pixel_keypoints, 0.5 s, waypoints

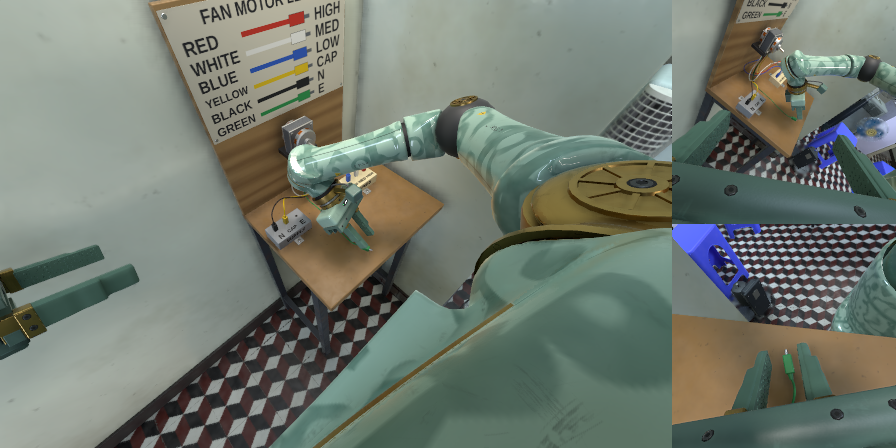R 68 31 613, 60 68 41, -44 72 -53, 29. L -268 48 304, 57 -35 74, 81 12 -57, 110. Base. Camera 557, 0 -60 -80

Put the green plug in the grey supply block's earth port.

R495476543529517540521540541 L114662501 B500500500
